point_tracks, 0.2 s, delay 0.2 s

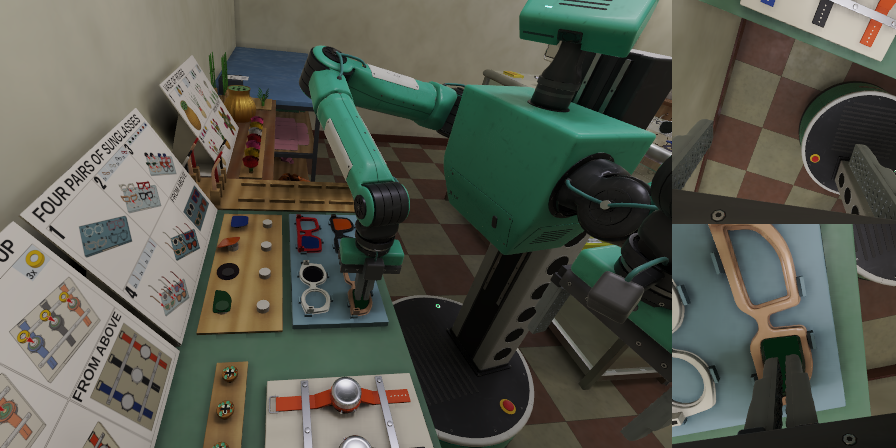R 52 137 701, -11 81 57, 99 4 13, 5. L 257 150 365, -11 82 57, -30 -57 76, 110. Base. Camera 524, 11 -82 -57
0: (371.5, 244.8, 0.632)
1: (355.1, 291.4, 0.699)
2: (367.2, 291.6, 0.703)
10: (654.5, 284.9, 0.297)
11: (536.2, 318.9, 0.415)
12: (643.1, 431.7, 0.316)
base: (0.000, 0.000, 0.000)

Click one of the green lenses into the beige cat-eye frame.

0: (371.2, 247.0, 0.634)
1: (356.0, 293.4, 0.701)
2: (365.8, 293.6, 0.704)
10: (654.6, 285.0, 0.297)
11: (536.2, 319.1, 0.415)
12: (643.2, 432.0, 0.315)
